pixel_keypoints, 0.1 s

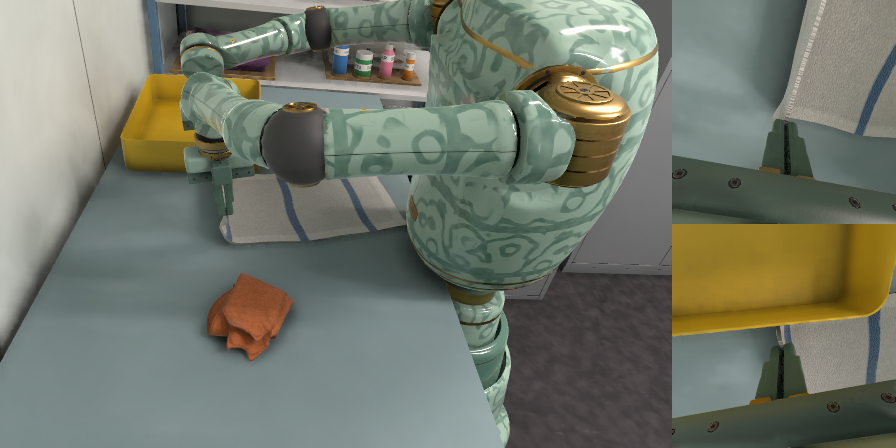R -259 -150 1087, -2 79 61, 96 -15 23, 3. L -202 -30 924, -2 79 61, 96 -15 23, 3. Base. Camera 1431, 11 -79 -60

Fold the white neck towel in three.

R376314500376393500390391501 L387384500399470499389471500 B500500500
